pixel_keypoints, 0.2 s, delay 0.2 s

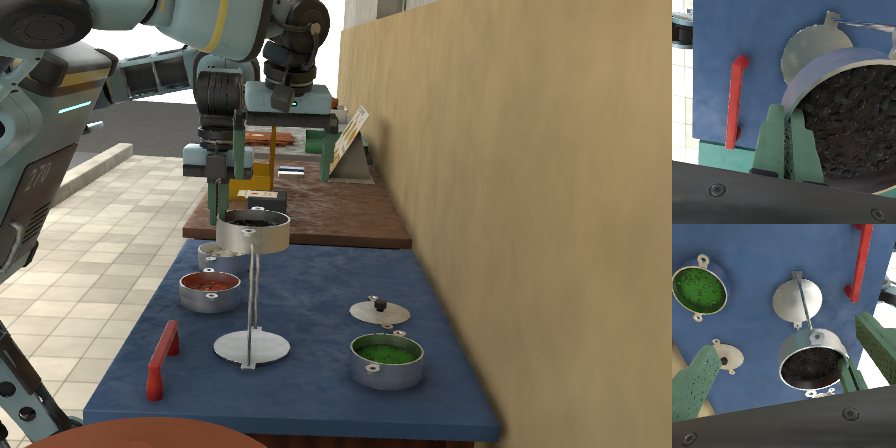R -76 -76 977, -11 88 46, -98 -1 -21, 110. L -200 -10 1173, -6 96 26, 100 5 4, 3. Base. Camera 540, 6 -97 -25

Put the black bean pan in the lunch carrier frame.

R452296500 L385397503390502503379501503 B500500500
